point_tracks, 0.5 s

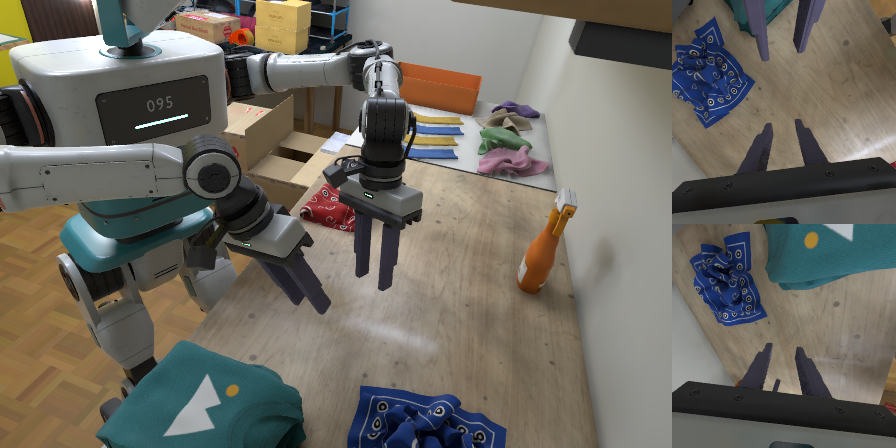R -40 113 651, 40 69 60, -75 -13 65, 42. L 63 85 722, -2 89 46, -69 -34 64, 40. Base. Camera 1466, 9 -81 -58
0: (269.0, 245.3, 0.578)
1: (323.1, 303.2, 0.631)
2: (293.9, 293.1, 0.671)
10: (377.2, 209.1, 0.667)
11: (359.5, 266.7, 0.742)
12: (386.4, 281.9, 0.703)
base: (0.000, 0.000, 0.000)

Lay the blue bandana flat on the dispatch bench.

0: (276.1, 259.5, 0.530)
1: (323.7, 318.6, 0.598)
2: (283.7, 314.3, 0.619)
10: (379.7, 212.2, 0.661)
11: (357.7, 272.6, 0.728)
12: (389.7, 284.9, 0.698)
